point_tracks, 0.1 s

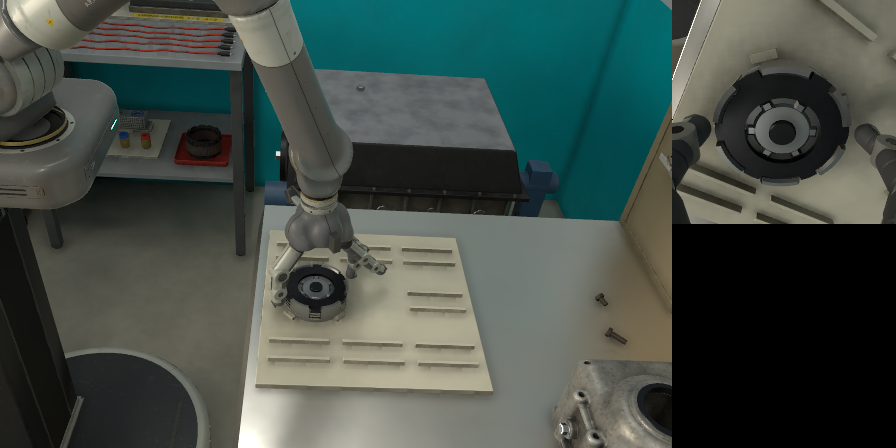R -35 104 1176, -4 78 63, 87 -29 41, 127, tips 0 -76 176, 30 118 163, 0 74 178, -30 118 163. Base. Camera 873, 7 -78 -63
0: (317.0, 229.5, 1.101)
1: (278.9, 294.2, 1.146)
2: (350.4, 267.9, 1.206)
3: (0.000, -0.076, 0.176)
4: (0.030, 0.118, 0.163)
5: (0.000, 0.074, 0.178)
6: (-0.030, 0.118, 0.163)
base: (0.000, 0.000, 0.000)

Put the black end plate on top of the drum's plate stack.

0: (317.3, 226.8, 1.097)
1: (279.0, 291.8, 1.142)
2: (350.6, 265.6, 1.203)
4: (0.030, 0.123, 0.159)
5: (0.000, 0.075, 0.178)
6: (-0.030, 0.123, 0.158)
